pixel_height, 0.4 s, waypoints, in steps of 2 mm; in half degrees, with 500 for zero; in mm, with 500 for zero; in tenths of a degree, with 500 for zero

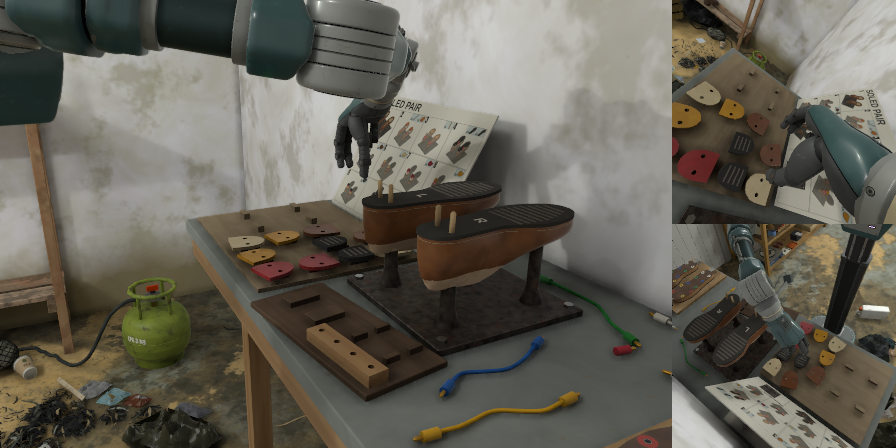R 33 233 1024, 0 100 0, -37 0 93, 69, tips 15 5 124, 24 89 125, 6 89 125, -10 40 66, -22 39 59. Base. Camera 1226, 0 32 95, 100 0 0

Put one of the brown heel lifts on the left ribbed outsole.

R324197455500504500501t499500500i500500500m500500500r500500500l500500500 B500500500
